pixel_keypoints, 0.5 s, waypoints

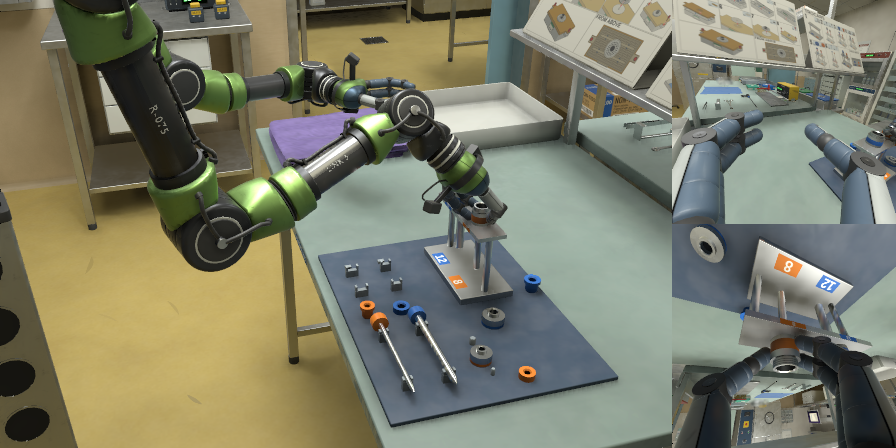R 245 -19 1174, 42 53 74, -68 -36 64, 23, tips 0 -21 144, 12 20 146, -12 19 146. L 145 -265 1442, 97 10 -22, -24 49 -84, 45, tips 0 32 145, 12 -31 146, -12 -31 146. Base. Camera 735, -2 -87 -50

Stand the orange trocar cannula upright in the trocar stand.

R623422501655491499631475502t500496500i500504500m500504500 L512304500565318498570300502t500499500i500500500m500500500 B500500500
